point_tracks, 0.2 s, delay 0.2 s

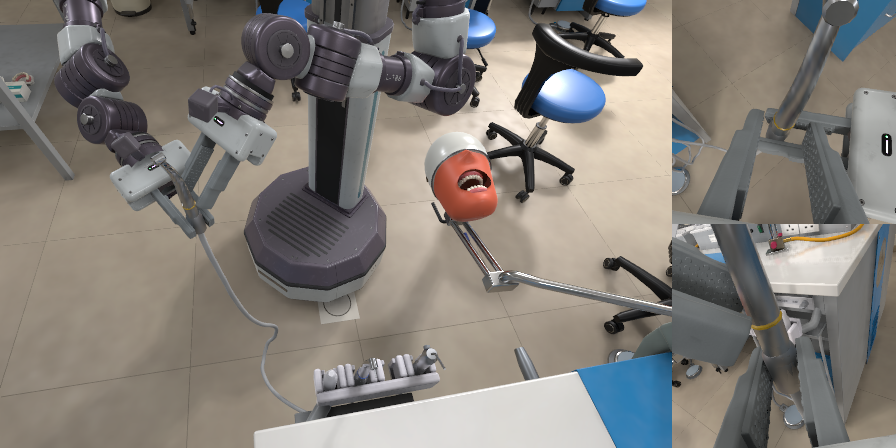R -192 9 540, 67 73 -15, -71 56 -43, 20. L -196 -35 510, -53 82 21, -74 -57 35, 33. Camera 1364, 5 -57 -82
0: (153.6, 170.6, 0.558)
1: (214.5, 221.7, 0.549)
2: (190.7, 237.3, 0.532)
10: (233.5, 120.7, 0.484)
11: (180.6, 187.3, 0.519)
12: (204.0, 208.5, 0.500)

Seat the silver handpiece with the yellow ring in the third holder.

0: (153.3, 169.9, 0.557)
1: (208.4, 224.8, 0.544)
2: (196.5, 232.5, 0.536)
10: (222.5, 126.5, 0.478)
11: (169.5, 193.1, 0.513)
12: (192.8, 215.1, 0.494)
